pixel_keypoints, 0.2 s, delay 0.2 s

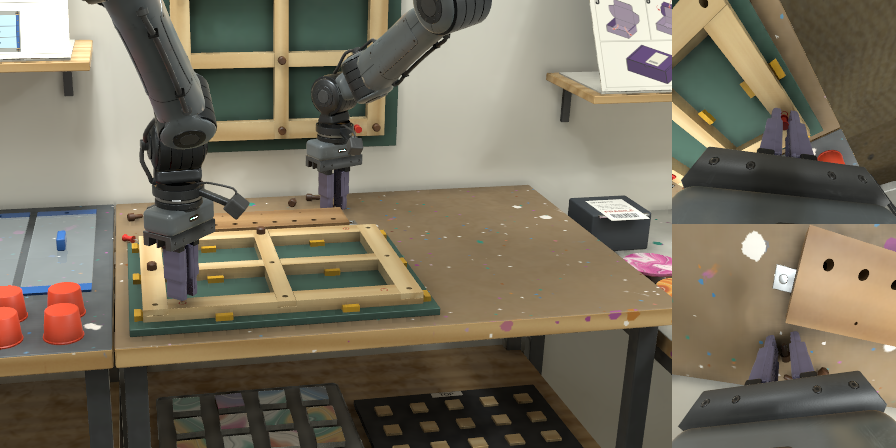R -5 -39 1890, -2 94 33, -82 18 -55, 21. L -214 89 1406, -2 94 33, -52 28 -81, 11. Base. Camera 608, 2 -94 -33

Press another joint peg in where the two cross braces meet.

R498376501501467498492470504 L343478502342604505351597498 B500500500
